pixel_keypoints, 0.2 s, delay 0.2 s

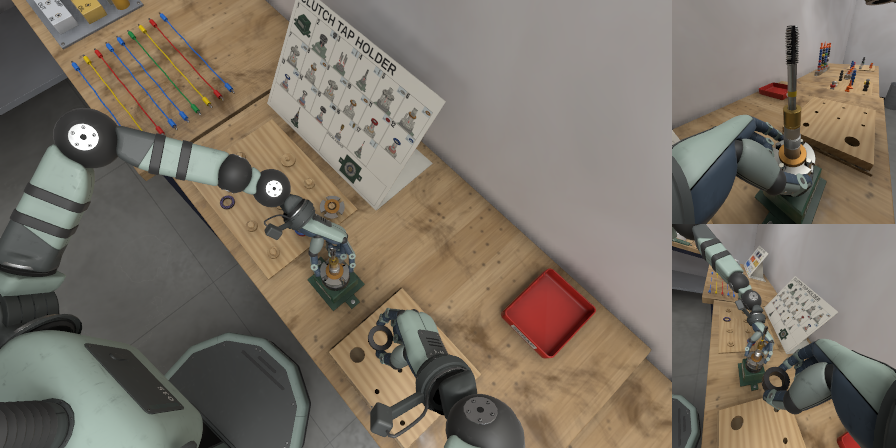R 65 162 556, -42 30 86, 9 -92 37, 17, tips 11 19 104, 13 60 106, 5 38 53, -8 37 47. L -3 89 776, 11 92 37, -99 12 -1, 35, tips 13 -7 104, 12 -71 105, 6 -38 53, -8 -36 47. Base. Camera 847, -3 -38 -93

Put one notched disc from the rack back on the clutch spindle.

R598660500544680505545657495t502520494i503480494m500500500r500500500 L490484515488569514507565514t500484499i501516499m500500500r500501501 B500500500
